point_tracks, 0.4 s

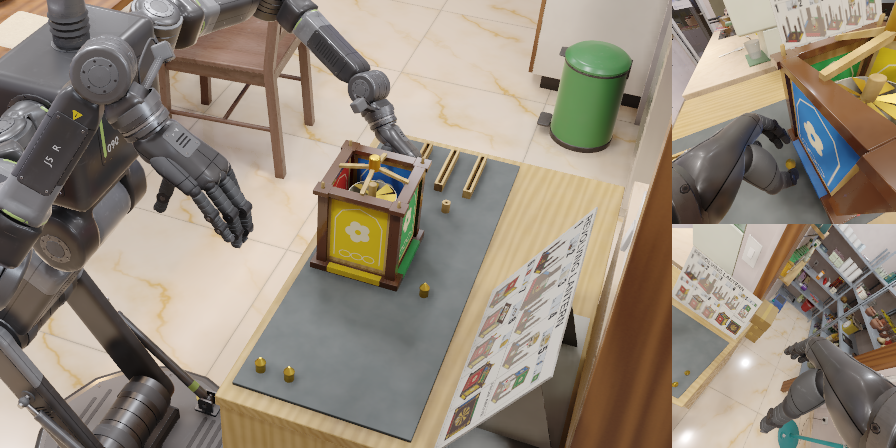R -168 -11 1179, -3 77 64, 94 25 -25, 96, tips 15 -12 123, 21 106 124, 4 106 125, -13 107 122, -28 104 102. L 117 -67 1958, -21 94 27, -91 -29 29, 40, tips 15 -20 124, 24 -74 125, 6 -75 125, -10 -41 66, -22 -39 60. Base. Camera 2119, 3 -77 -64
0: (195.7, 135.8, 1.102)
1: (160.4, 203.4, 1.193)
2: (243.5, 226.1, 1.165)
3: (0.015, -0.012, 0.123)
4: (0.021, 0.106, 0.124)
5: (0.004, 0.106, 0.125)
6: (-0.013, 0.107, 0.122)
7: (-0.028, 0.104, 0.102)
10: (404.5, 135.3, 1.926)
11: (378.0, 186.8, 1.967)
12: (404.5, 194.8, 1.950)
13: (0.015, -0.020, 0.124)
14: (0.024, -0.074, 0.125)
15: (0.006, -0.075, 0.125)
16: (-0.010, -0.041, 0.066)
17: (-0.022, -0.039, 0.060)
base: (0.000, 0.000, 0.000)

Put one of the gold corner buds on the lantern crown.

0: (195.8, 135.7, 1.102)
1: (160.5, 203.4, 1.193)
2: (243.7, 226.0, 1.165)
10: (403.9, 142.6, 1.937)
11: (377.8, 193.7, 1.978)
12: (404.1, 201.5, 1.961)
16: (-0.010, -0.040, 0.065)
